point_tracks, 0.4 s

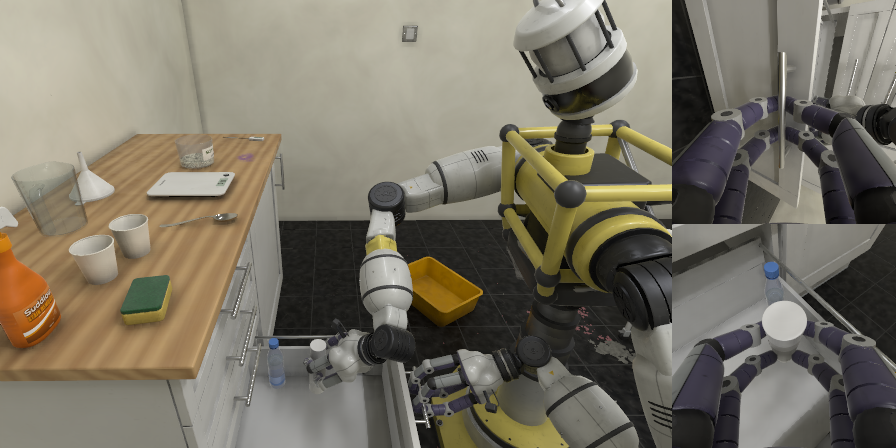R -50 444 1243, -59 40 70, 59 -39 71, 36, tips 30 -30 234, 29 32 235, -29 26 233, -29 -25 233. L 233 490 1116, -89 41 21, -46 -77 -44, 0, tips 30 6 232, 29 -12 237, -29 -9 235, -29 9 233. Camera 1188, 0 -87 -48
0: (341.9, 356.1, 1.159)
1: (313.8, 367.9, 1.224)
2: (324.6, 356.6, 1.263)
3: (0.030, -0.030, 0.234)
4: (0.029, 0.032, 0.235)
5: (-0.029, 0.026, 0.233)
6: (-0.029, -0.025, 0.233)
10: (456.2, 380.6, 1.091)
11: (415.0, 392.2, 1.112)
12: (417.6, 396.3, 1.121)
13: (0.030, 0.006, 0.232)
14: (0.029, -0.012, 0.237)
15: (-0.029, -0.009, 0.235)
16: (-0.029, 0.009, 0.233)

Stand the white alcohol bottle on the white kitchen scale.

0: (339.4, 334.4, 1.137)
1: (312.7, 347.9, 1.204)
2: (320.2, 339.5, 1.234)
3: (0.029, -0.013, 0.229)
4: (0.029, 0.007, 0.226)
5: (-0.029, 0.009, 0.228)
6: (-0.029, -0.009, 0.227)
10: (456.5, 380.6, 1.091)
11: (415.3, 392.3, 1.112)
12: (417.9, 396.3, 1.121)
13: (0.030, -0.017, 0.220)
14: (0.029, 0.034, 0.210)
15: (-0.029, 0.033, 0.211)
16: (-0.029, -0.028, 0.212)
